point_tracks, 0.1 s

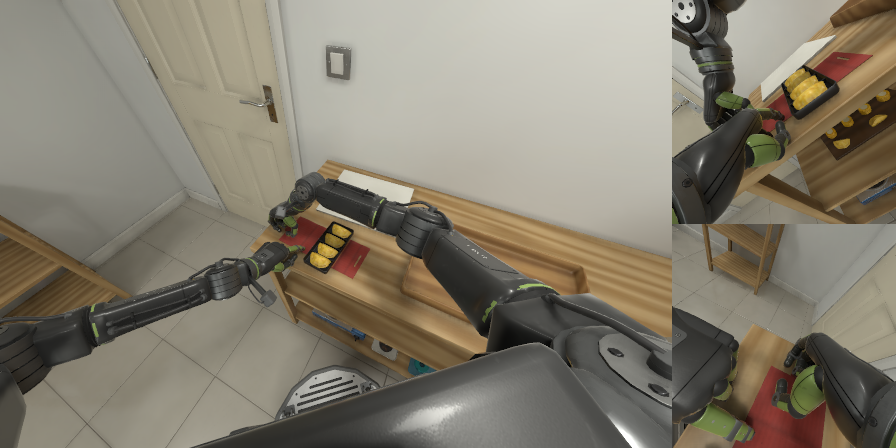R -167 33 727, -2 78 62, -87 -32 38, 10, tips 17 29 106, 18 65 108, 6 43 74, -10 40 66, -21 39 60. L -148 125 686, 16 41 90, -50 82 -29, 0, tips 32 -78 94, 29 -113 120, 5 -40 64, -10 -38 59, -22 -38 54. Base. Head -14 50. Camera 593, 0 -64 -77
0: (278.7, 201.9, 0.653)
1: (287.2, 234.6, 0.721)
2: (280.1, 231.5, 0.732)
3: (0.017, 0.029, 0.106)
4: (0.018, 0.065, 0.108)
5: (0.006, 0.043, 0.074)
6: (-0.010, 0.040, 0.066)
7: (-0.021, 0.039, 0.060)
10: (270.3, 252.4, 0.578)
11: (284.7, 266.7, 0.683)
12: (288.4, 261.1, 0.689)
13: (0.032, -0.078, 0.094)
14: (0.029, -0.113, 0.120)
15: (0.005, -0.040, 0.064)
16: (-0.010, -0.038, 0.059)
17: (-0.022, -0.038, 0.054)
base: (0.000, 0.000, 0.000)
head: (-0.243, 0.872)

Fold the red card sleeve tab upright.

0: (279.3, 203.2, 0.658)
1: (287.7, 235.6, 0.727)
2: (280.6, 232.5, 0.738)
3: (0.017, 0.030, 0.106)
4: (0.017, 0.065, 0.107)
6: (-0.010, 0.040, 0.067)
7: (-0.020, 0.039, 0.060)
10: (272.2, 253.5, 0.584)
11: (285.3, 268.6, 0.688)
12: (289.0, 263.0, 0.694)
14: (0.029, -0.103, 0.124)
15: (0.005, -0.040, 0.063)
16: (-0.010, -0.037, 0.059)
17: (-0.022, -0.038, 0.055)
head: (-0.241, 0.872)
